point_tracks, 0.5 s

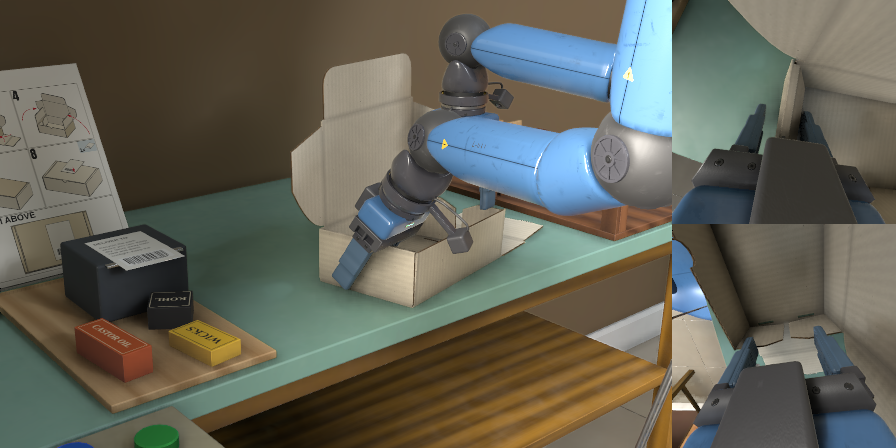R 183 -43 1346, 1 95 31, -79 -19 59, 81. L 29 60 1202, -42 70 57, 61 -25 75, 50. Base. Camera 466, 0 -95 -32
0: (462.0, 113.2, 1.308)
1: (489.3, 199.5, 1.316)
2: (429.7, 187.8, 1.375)
10: (399.3, 203.1, 1.133)
11: (372.8, 260.7, 1.229)
12: (341.1, 276.0, 1.176)
base: (0.000, 0.000, 0.000)

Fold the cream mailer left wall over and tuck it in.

0: (463.3, 120.1, 1.310)
1: (491.0, 206.2, 1.318)
2: (431.3, 194.5, 1.377)
10: (398.2, 204.1, 1.134)
11: (363.6, 265.7, 1.215)
12: (349.0, 272.8, 1.191)
base: (0.000, 0.000, -0.001)
